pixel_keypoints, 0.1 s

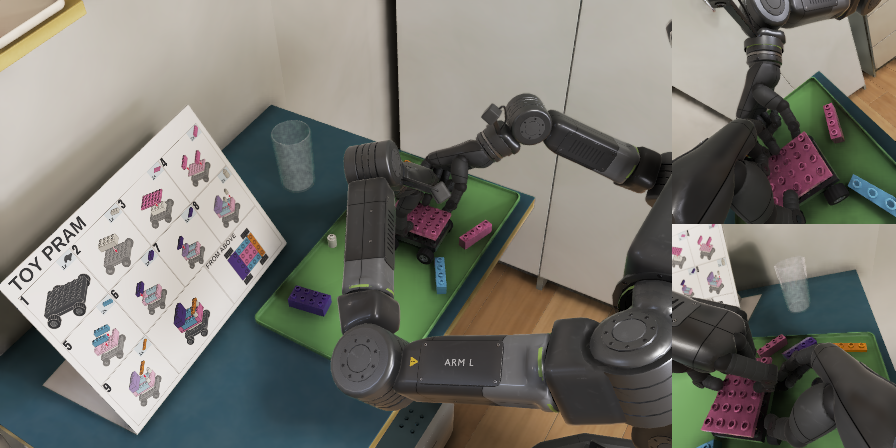R 165 -30 1400, -35 93 3, -78 -31 54, 42, tips 16 19 124, 24 76 125, 7 75 125, -10 40 66, -21 39 60. L 137 -10 1359, 8 70 71, -53 63 -56, 30, tips 17 -16 108, 16 -78 108, 6 -45 63, -10 -43 56, -22 -42 51. Base. Camera 1034, -8 -70 -71

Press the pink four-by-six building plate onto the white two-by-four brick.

R617381502607484504580469502t487503498i500501500m500500501r500500500l500500500 L579401492573494494586468491t500500501i500500501m500500500r500500500l500500500 B500500500
